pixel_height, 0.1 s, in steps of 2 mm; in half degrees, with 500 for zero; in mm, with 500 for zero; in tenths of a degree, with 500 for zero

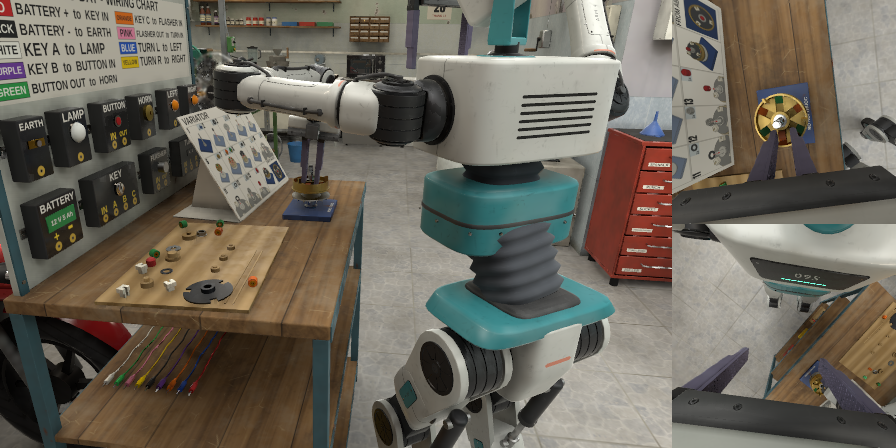R 230 42 1139, 0 100 0, -91 0 -42, 128. L -63 339 1224, -9 99 13, 99 11 -12, 22. Base. Camera 1264, 0 36 93, 100 -1 0

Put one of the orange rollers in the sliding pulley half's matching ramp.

L309175465500500500506 B500500500
